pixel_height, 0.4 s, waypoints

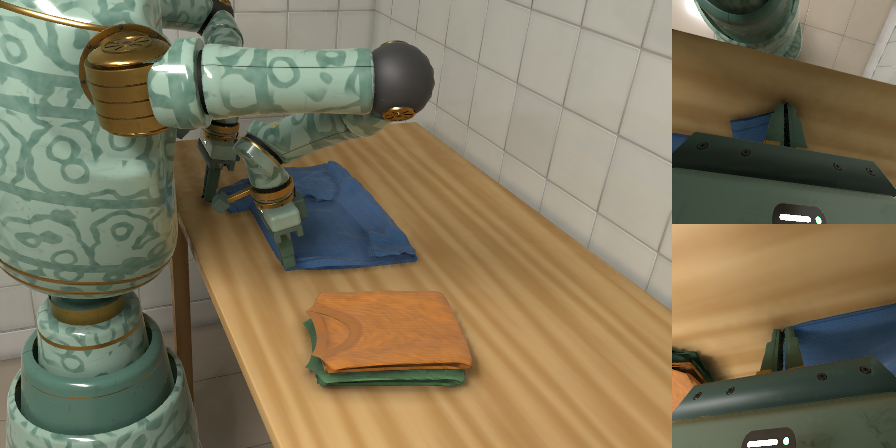R -41 617 1020, 20 98 8, -36 -1 93, 5. L -210 617 1255, -16 98 -6, -37 0 93, 4. Base. Camera 632, 3 47 88, 100 -7 0

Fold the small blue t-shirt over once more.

R288258015499500504502 L209190019499500502502 B500500500
